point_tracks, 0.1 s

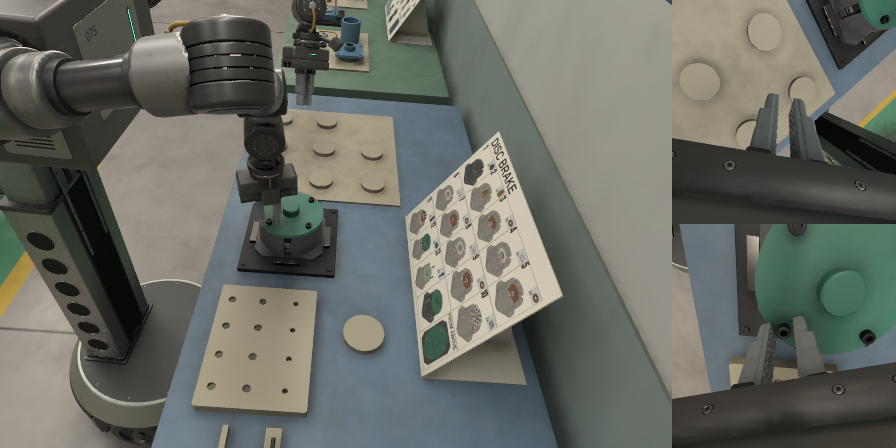R -139 -11 961, -6 71 70, 95 -17 25, 19. L -79 -304 1138, -8 95 32, -72 17 -67, 12. Base. Camera 769, 6 -71 -70
0: (265.5, 172.0, 0.877)
1: (258.7, 219.3, 0.956)
2: (277.5, 216.2, 0.966)
10: (305.6, 47.2, 1.100)
11: (297.8, 99.2, 1.127)
12: (307.9, 99.4, 1.149)
base: (0.000, 0.000, 0.000)

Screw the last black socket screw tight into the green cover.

0: (265.1, 172.3, 0.877)
1: (260.8, 222.7, 0.949)
2: (274.7, 213.2, 0.972)
10: (305.6, 47.1, 1.100)
11: (297.8, 99.1, 1.127)
12: (307.9, 99.3, 1.149)
